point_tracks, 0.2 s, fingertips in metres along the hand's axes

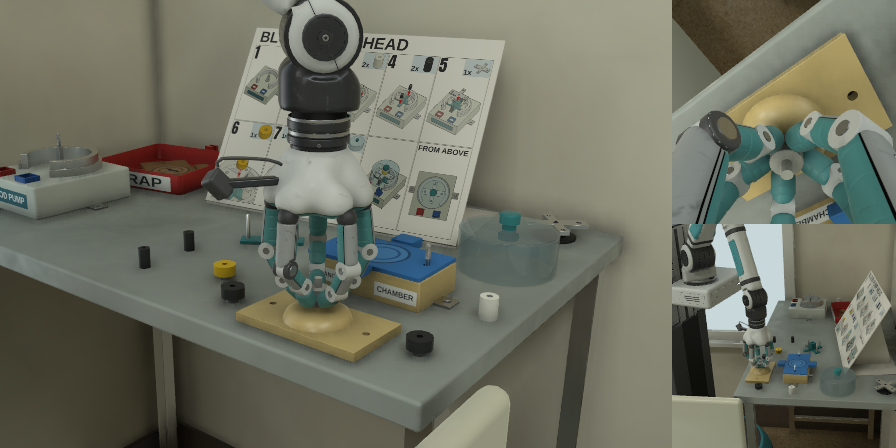R -19 68 762, -2 95 30, 58 -24 78, 18, tips 0 -14 144, 15 -5 143, 11 15 144, -11 14 144, -14 -5 143. Base. Camera 337, 2 -95 -30
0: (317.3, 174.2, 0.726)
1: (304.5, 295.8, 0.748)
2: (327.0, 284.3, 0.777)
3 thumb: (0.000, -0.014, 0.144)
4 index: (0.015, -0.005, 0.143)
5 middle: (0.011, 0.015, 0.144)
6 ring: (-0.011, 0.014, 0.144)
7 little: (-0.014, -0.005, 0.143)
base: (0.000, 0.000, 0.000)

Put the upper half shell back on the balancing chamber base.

0: (317.7, 163.0, 0.723)
1: (309.5, 283.1, 0.750)
2: (323.1, 276.4, 0.768)
3 thumb: (0.000, -0.003, 0.137)
4 index: (0.001, 0.000, 0.135)
5 middle: (0.000, 0.001, 0.134)
6 ring: (0.000, 0.001, 0.135)
7 little: (0.000, 0.000, 0.134)
